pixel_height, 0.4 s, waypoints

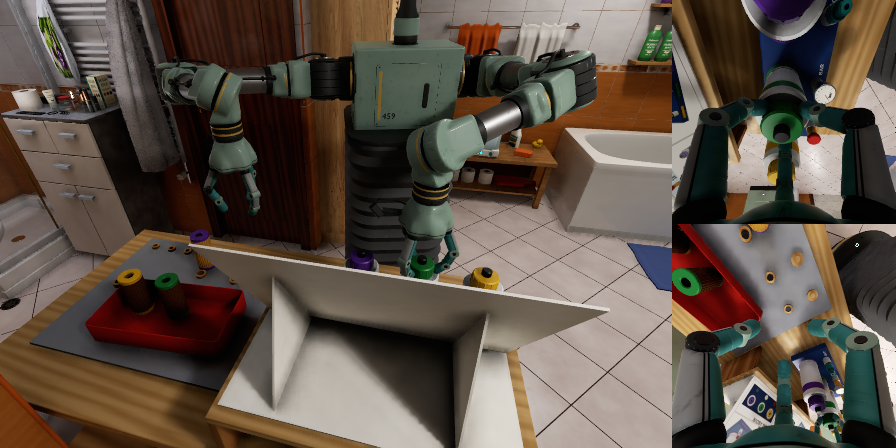R -215 377 658, 0 100 0, 96 0 27, 61, tips 0 -39 147, 34 19 146, -33 19 146. L 155 438 512, 0 100 -1, -27 1 96, 43, tips 0 27 144, 25 -13 145, -29 -15 145. Base. Camera 626, -1 55 83, 100 2 0

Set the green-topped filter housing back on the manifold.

R241203249500500500501t500499500i500500500m500500500 L418264188500504500505t500503500i502499500m499498500 B500500500
